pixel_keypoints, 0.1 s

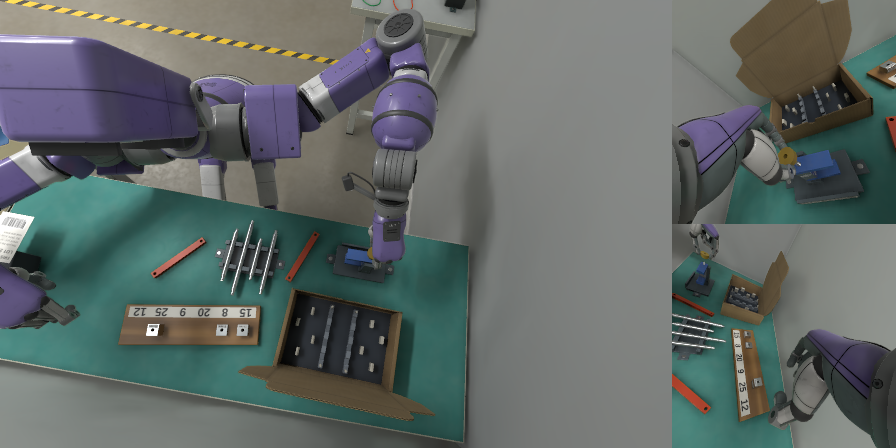R -465 128 516, -6 33 94, 77 62 -16, 27, tips 17 18 107, 16 76 108, 6 44 74, -10 40 66. L 88 65 683, -6 32 95, -10 -94 31, 12, tips 15 -28 124, 16 -66 125, 6 -44 63, -10 -42 56. Base. Camera 801, 7 -32 -94

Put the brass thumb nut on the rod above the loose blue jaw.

R160597500t499500501i500500500m500500500r500500500 L547521520535536513536549519t502482495i502517495m500500500r500500500 B500500500
